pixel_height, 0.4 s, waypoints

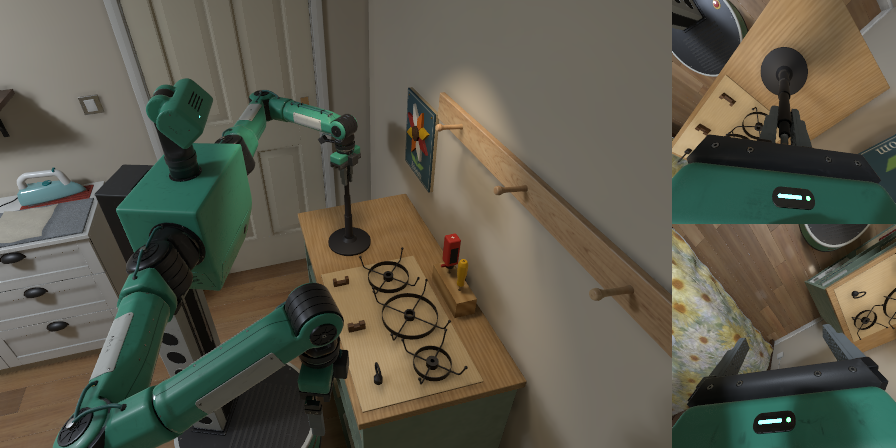R -62 722 445, 0 100 -1, 15 1 99, 110. L -12 899 1406, 1 100 -1, 67 0 75, 18. Base. Camera 1195, -4 62 79, 100 6 0

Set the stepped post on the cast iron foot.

R323395473500500500500 L346179297500609500490
